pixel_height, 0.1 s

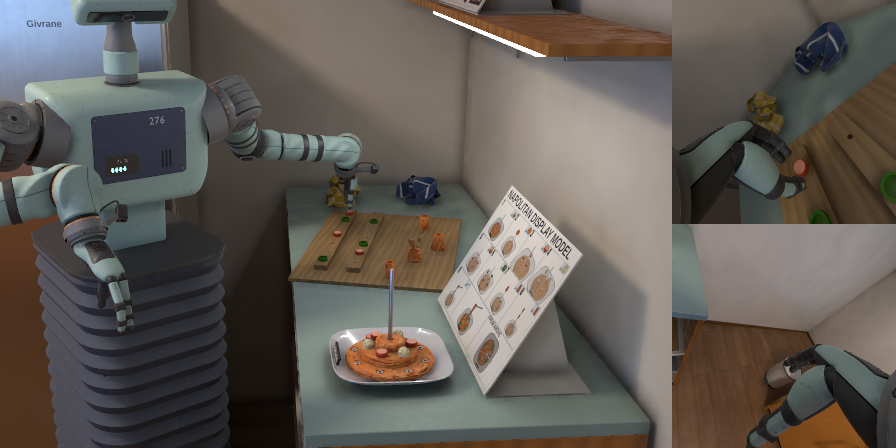R -337 535 1163, 0 100 0, 59 0 -81, 81, tips 13 -10 103, 18 89 104, 3 90 105. L 42 690 2251, 0 100 1, 0 1 -100, 30, tips 13 -18 105, 17 -61 105, 4 -61 105. Base. Camera 752, 0 32 95, 100 0 0

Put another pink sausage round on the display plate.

R113312216500500500500t500500500i500500500 L349203054500500500499t500500500m500500500 B500500500
